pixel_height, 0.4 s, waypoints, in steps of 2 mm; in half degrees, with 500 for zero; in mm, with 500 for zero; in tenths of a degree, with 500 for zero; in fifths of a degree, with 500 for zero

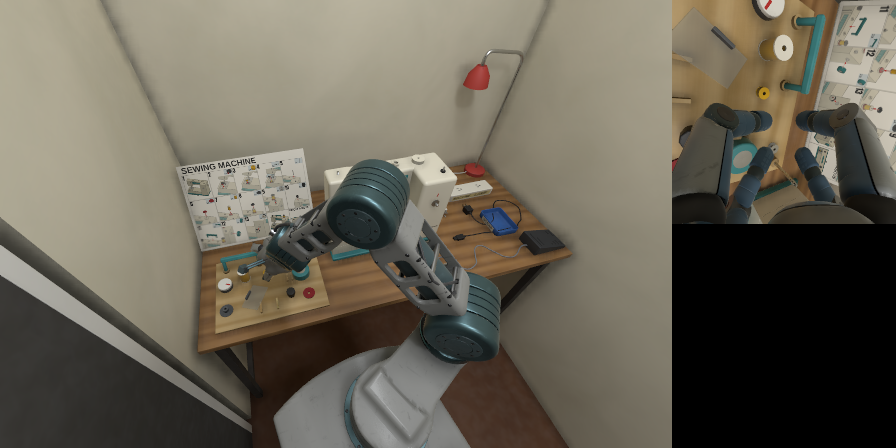R -188 703 510, -31 80 51, 34 -40 85, 44, tips 0 -31 158, 32 0 157, 0 32 157, -31 0 158. Base. Head -26 47. Camera 1538, 0 74 68, 100 0 0

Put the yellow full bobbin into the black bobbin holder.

R257269394508498501499t500501500i500500500m500500500r500500500 B500500500
